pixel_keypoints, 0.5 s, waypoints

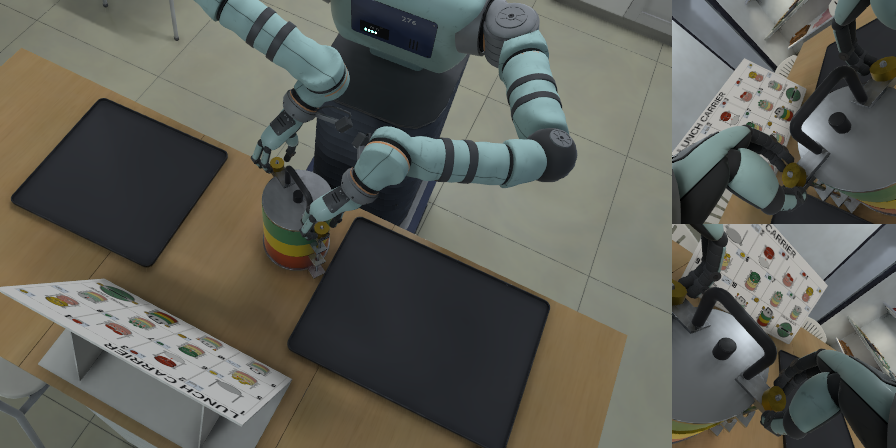R -111 -118 1142, -8 49 87, -85 42 -32, 28, tips 13 19 104, 20 59 105, 5 60 105. L -24 6 1078, -8 49 87, 88 -37 30, 28, tips 13 -19 104, 20 -59 106, 6 -59 105. Base. Camera 1125, 8 -49 -87

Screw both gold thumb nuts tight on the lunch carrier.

R440345501446393503436417499t500501500i500500500m500499500 L490447501493491503477514499t500499500i500500500m500500500 B500500500
